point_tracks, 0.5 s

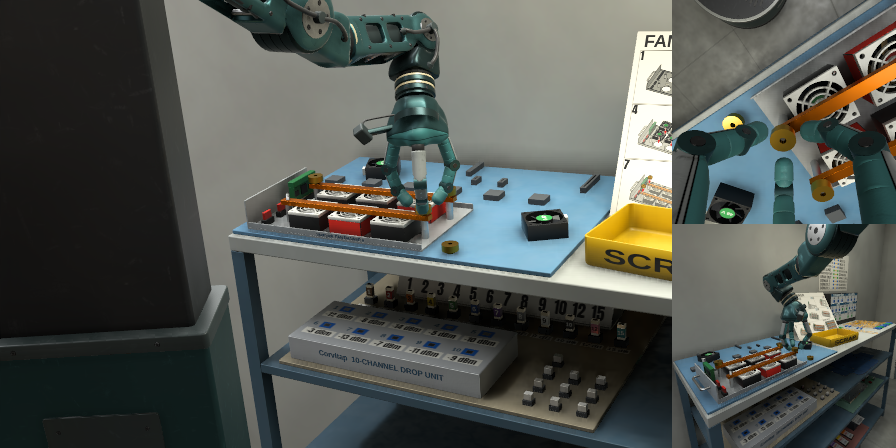R 131 -38 1464, 10 93 34, 8 -35 93, 35, tips 0 -26 152, 23 13 152, -22 13 152. Base. Camera 1444, -11 -93 -35
0: (416.0, 121.1, 1.423)
1: (421.3, 203.9, 1.439)
2: (421.3, 192.1, 1.490)
3: (0.000, -0.026, 0.152)
4: (0.023, 0.013, 0.152)
5: (-0.022, 0.013, 0.152)
base: (0.000, 0.000, 0.000)

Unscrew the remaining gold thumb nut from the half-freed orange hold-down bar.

0: (415.3, 125.8, 1.423)
1: (406.1, 206.3, 1.456)
2: (437.4, 197.6, 1.475)
3: (0.000, -0.025, 0.152)
4: (0.022, 0.013, 0.152)
